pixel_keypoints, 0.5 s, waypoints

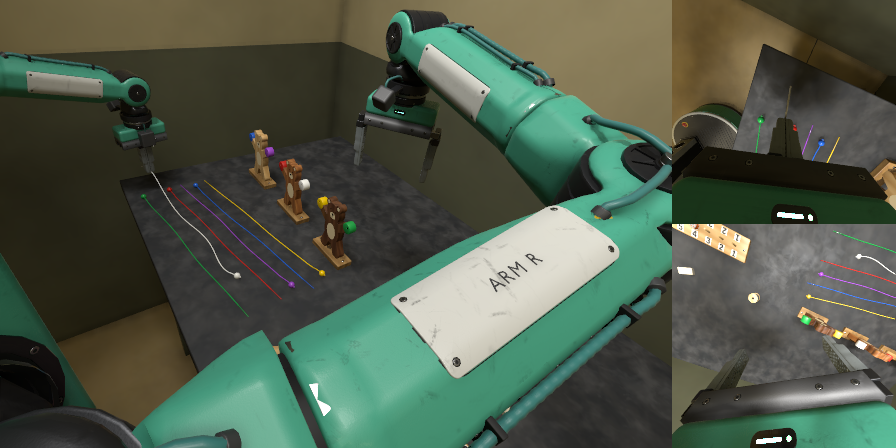R 98 -104 652, -10 79 61, -93 -29 23, 110. L -504 -154 977, -10 79 61, 68 -39 62, 0. Camera 596, 10 -79 -61

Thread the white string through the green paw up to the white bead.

R584327494597428524538421468 L320348430337414438325418436
